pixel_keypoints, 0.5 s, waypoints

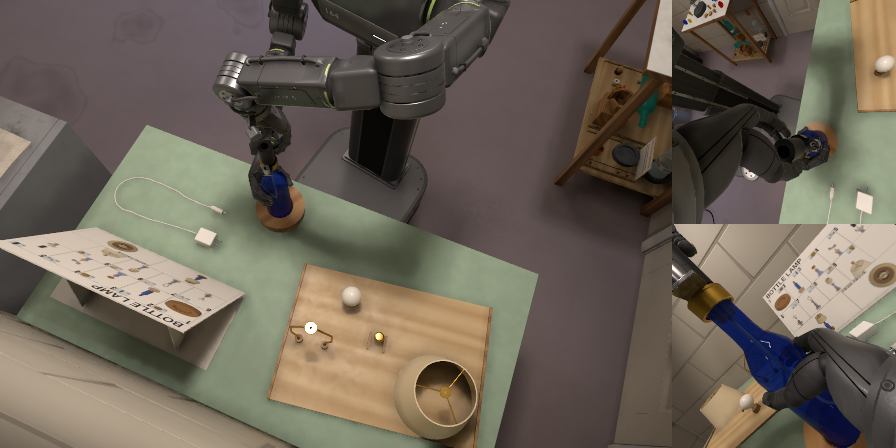R -134 -77 1108, 67 70 -24, -74 61 -28, 46, tips 13 8 105, 18 67 105, 4 67 105, -10 69 102, -23 77 91. L -142 -151 967, -38 53 76, -81 20 -55, 36, tips 13 -15 104, 20 -64 105, 4 -65 105, -8 -35 47, -19 -35 42. Base. Camera 1126, 2 -39 -92

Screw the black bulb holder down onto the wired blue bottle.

R409398500451439498433459502t501529496i499484498m499489497r500493498l500500500 L438309508420397493438377505t500503500i500498500m501499500r500501507l501502506
